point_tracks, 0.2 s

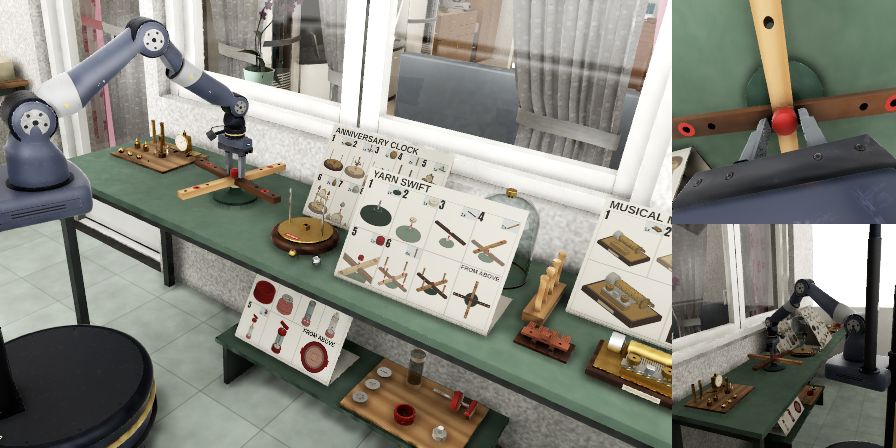R -329 -171 1904, -6 90 44, -82 -30 50, 43. Base. Camera 1529, 6 -89 -44
0: (234.1, 135.5, 1.851)
1: (241.6, 173.2, 1.888)
2: (227.7, 168.4, 1.919)
base: (0.000, 0.000, 0.000)

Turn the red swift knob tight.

0: (233.9, 135.6, 1.852)
1: (243.9, 171.7, 1.902)
2: (225.1, 169.9, 1.906)
